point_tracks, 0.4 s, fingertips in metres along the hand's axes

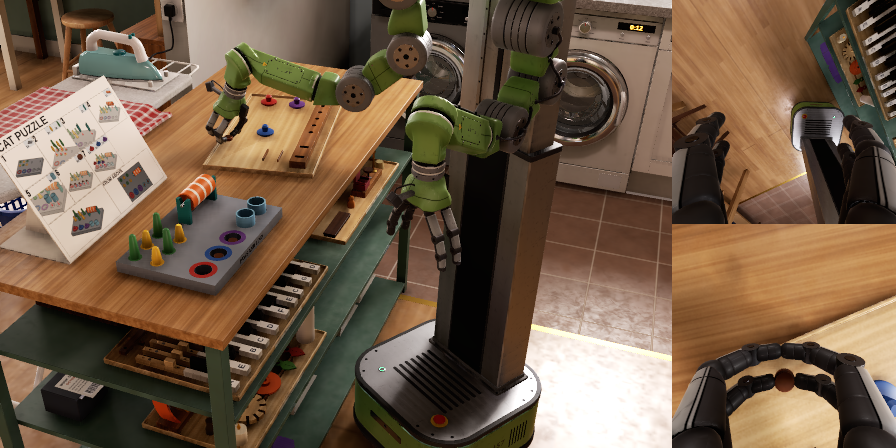R -316 -243 2248, -30 70 64, 52 -45 73, 0, tips 18 -9 131, 18 4 131, -18 18 130, -18 -18 130. L 165 37 1537, 0 85 53, -58 -43 69, 126, tips 18 74 147, 18 -74 147, -18 -74 147, -18 74 147. Base. Camera 1016, 1 -85 -53
0: (230.7, 101.0, 2.171)
1: (219.2, 136.8, 2.241)
2: (223.7, 134.2, 2.256)
3 thumb: (0.018, -0.009, 0.131)
4 index: (0.018, 0.004, 0.131)
5 middle: (-0.018, 0.018, 0.130)
6 ring: (-0.018, -0.018, 0.130)
10: (425.8, 187.1, 1.474)
11: (397.6, 225.6, 1.587)
12: (447.8, 260.0, 1.486)
13 thumb: (0.018, 0.074, 0.147)
14 index: (0.018, -0.074, 0.147)
15 middle: (-0.018, -0.074, 0.147)
16 ring: (-0.018, 0.074, 0.147)
base: (0.000, 0.000, 0.000)

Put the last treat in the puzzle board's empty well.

0: (230.5, 98.2, 2.166)
1: (219.0, 134.2, 2.236)
2: (223.5, 131.6, 2.251)
3 thumb: (0.018, -0.008, 0.130)
4 index: (0.018, 0.002, 0.129)
5 middle: (-0.018, 0.015, 0.129)
6 ring: (-0.018, -0.015, 0.129)
10: (426.0, 187.1, 1.474)
11: (397.6, 225.5, 1.587)
12: (447.8, 260.0, 1.486)
